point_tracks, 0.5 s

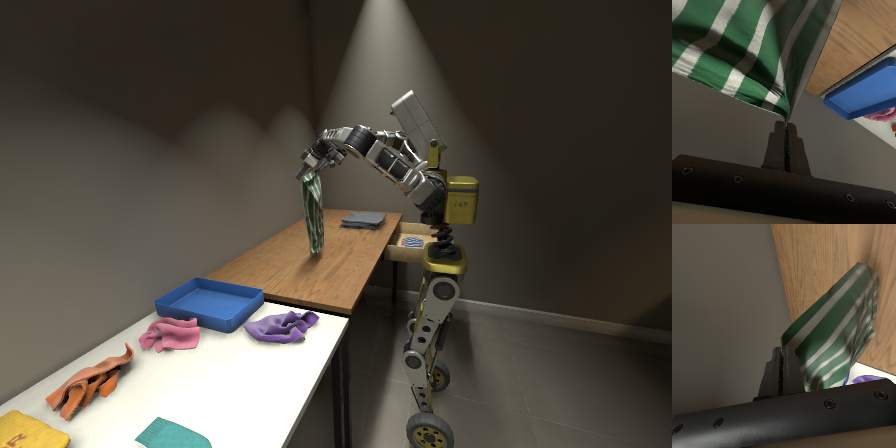R -75 -292 1452, -70 69 19, 69 72 -4, 2. L -164 -210 1222, -63 64 44, -8 51 -86, 2. Base. Camera 1430, -3 -96 -29
0: (336.8, 149.6, 1.428)
1: (319.0, 165.2, 1.452)
2: (322.0, 168.2, 1.451)
10: (314.0, 154.4, 1.169)
11: (297.0, 175.8, 1.213)
12: (298.0, 173.9, 1.232)
base: (0.000, 0.000, 0.000)

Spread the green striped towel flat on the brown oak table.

0: (324.0, 154.7, 1.459)
1: (304.6, 166.6, 1.482)
2: (307.4, 170.5, 1.483)
10: (299.6, 163.8, 1.203)
11: (280.6, 180.8, 1.248)
12: (281.8, 178.9, 1.264)
